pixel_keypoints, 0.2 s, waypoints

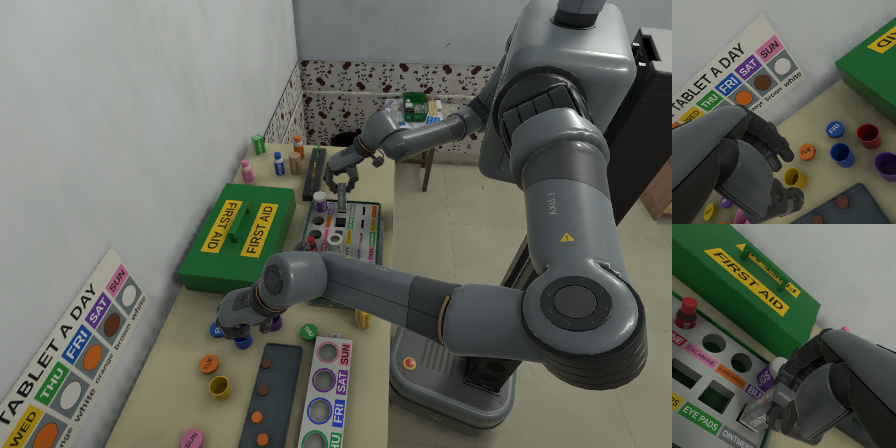R 17 -105 1080, 3 69 72, -99 -7 10, 20, tips 17 29 123, 25 65 124, 6 65 124, -14 43 56. L -160 192 703, 3 69 73, 100 5 -8, 29, tips 17 -24 124, 26 -70 125, 6 -69 125, -13 -40 66. Base. Camera 833, -2 -69 -73

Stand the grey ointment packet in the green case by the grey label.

R504399507509449507501448506t500508498i500496499m500496498r500500500 L401598500427652500404649500t500501500i500500500r500499499 B500500500
